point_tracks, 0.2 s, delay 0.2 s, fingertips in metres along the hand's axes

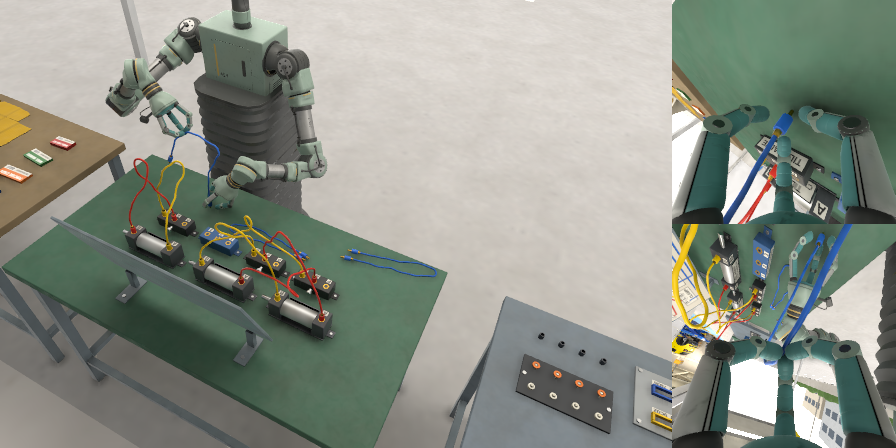R -497 -299 1542, 57 78 27, 52 -59 62, 4, tips 0 -11 132, 9 5 133, -6 6 132. L -462 -81 1729, -67 45 60, 74 52 44, 40, tips 0 28 147, 24 -14 147, -24 -14 147. Base. Camera 1234, 6 -70 -71
0: (160.7, 102.2, 1.509)
1: (182.4, 134.6, 1.534)
2: (187.5, 131.2, 1.549)
3 thumb: (0.000, -0.011, 0.132)
4 index: (0.009, 0.005, 0.133)
5 middle: (-0.006, 0.006, 0.132)
10: (227.6, 185.2, 1.657)
11: (217.4, 205.5, 1.742)
12: (203.6, 196.8, 1.716)
13 thumb: (0.000, 0.028, 0.147)
14 index: (0.024, -0.014, 0.147)
15 middle: (-0.024, -0.014, 0.147)
base: (0.000, 0.000, 0.000)

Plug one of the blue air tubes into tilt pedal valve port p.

0: (160.7, 102.2, 1.509)
1: (182.8, 134.4, 1.535)
2: (187.1, 131.5, 1.548)
3 thumb: (0.000, -0.007, 0.130)
4 index: (0.004, 0.002, 0.129)
5 middle: (-0.004, 0.002, 0.129)
10: (227.6, 185.2, 1.657)
11: (216.1, 204.6, 1.739)
12: (204.9, 197.6, 1.718)
13 thumb: (0.000, 0.022, 0.147)
14 index: (0.020, -0.012, 0.147)
15 middle: (-0.019, -0.011, 0.147)
